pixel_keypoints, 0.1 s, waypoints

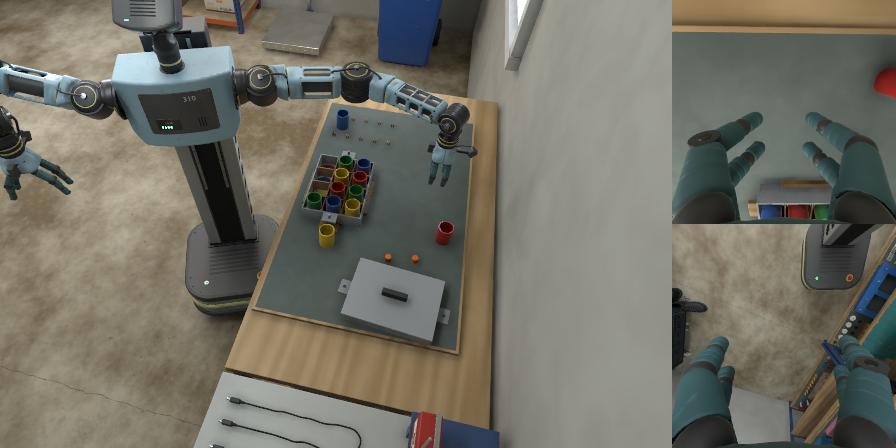R -781 -95 1200, -1 60 80, 99 -12 10, 112, tips 19 -66 131, 19 66 131, -19 66 131, -19 -66 131. L 317 -152 1413, -2 61 79, -23 77 -60, 43, tips 19 30 131, 19 -30 131, -19 -29 131, -19 29 131. Base. Camera 1135, 1 -61 -80

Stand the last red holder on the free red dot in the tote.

R181396501 L609385503601439501603415504t500500500i500500500m500500500r500500500 B499499500
